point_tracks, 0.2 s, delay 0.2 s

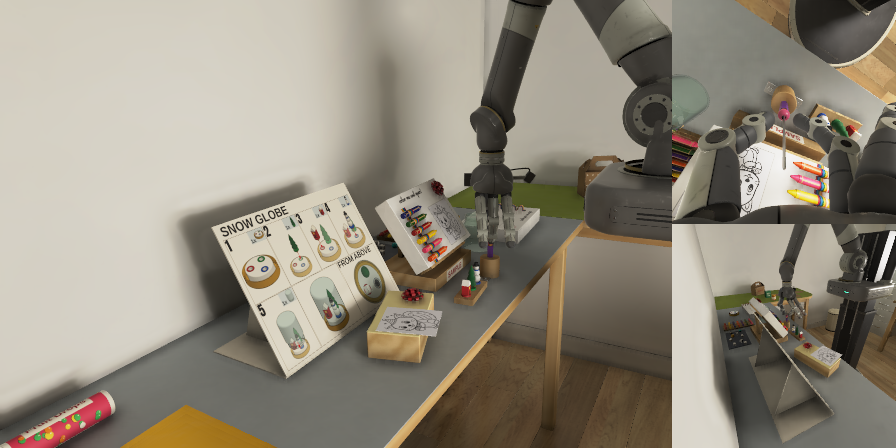R 387 21 1332, 6 96 27, -16 28 -95, 24, tips 0 -25 176, 30 125 157, 0 23 178, -30 125 157. Camera 518, -6 -96 -27
0: (490.2, 184.3, 1.299)
1: (488.3, 228.7, 1.353)
2: (490.4, 233.8, 1.311)
3: (0.000, -0.025, 0.176)
4: (0.030, 0.125, 0.157)
5: (0.000, 0.023, 0.178)
6: (-0.030, 0.125, 0.157)

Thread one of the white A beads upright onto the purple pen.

0: (489.7, 150.0, 1.277)
1: (487.6, 196.3, 1.333)
2: (489.7, 200.8, 1.288)
3: (0.000, -0.026, 0.176)
5: (0.000, 0.024, 0.178)
